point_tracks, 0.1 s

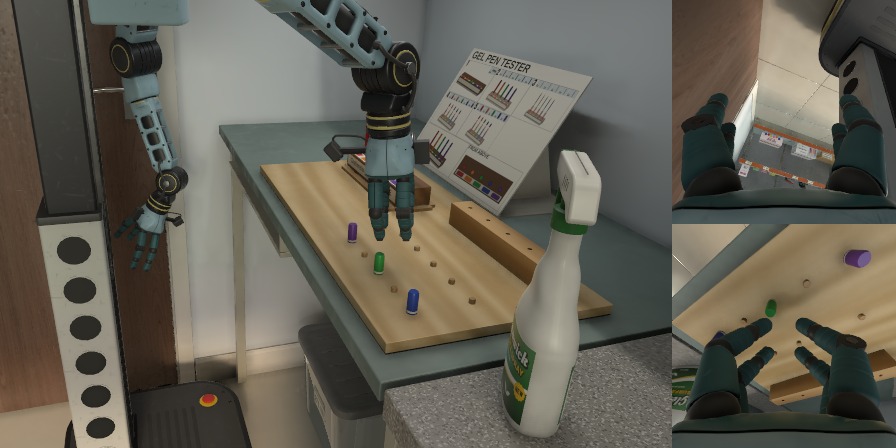R 83 2 823, 9 92 38, 19 -39 90, 23, tips 19 -20 131, 19 20 131, -19 20 131, -19 -20 131. L -530 67 1493, -54 80 26, 54 57 -62, 112, tips 19 66 131, 19 -66 131, -19 -66 131, -19 66 131. Base. Camera 1323, 5 -92 -40
0: (388.7, 142.7, 0.778)
1: (391.6, 230.3, 0.803)
2: (394.6, 218.6, 0.842)
3: (0.019, -0.020, 0.131)
4: (0.019, 0.020, 0.131)
5: (-0.019, 0.020, 0.131)
6: (-0.019, -0.020, 0.131)
10: (152.6, 211.8, 1.462)
11: (139.6, 264.4, 1.452)
12: (123.3, 234.3, 1.534)
13: (0.019, 0.066, 0.131)
14: (0.019, -0.066, 0.131)
15: (-0.019, -0.066, 0.131)
16: (-0.019, 0.066, 0.131)
base: (0.000, 0.000, 0.000)

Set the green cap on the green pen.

0: (388.3, 157.2, 0.767)
1: (391.5, 245.7, 0.792)
2: (394.7, 233.2, 0.831)
10: (152.7, 211.9, 1.462)
11: (139.7, 264.4, 1.452)
12: (123.4, 234.3, 1.534)
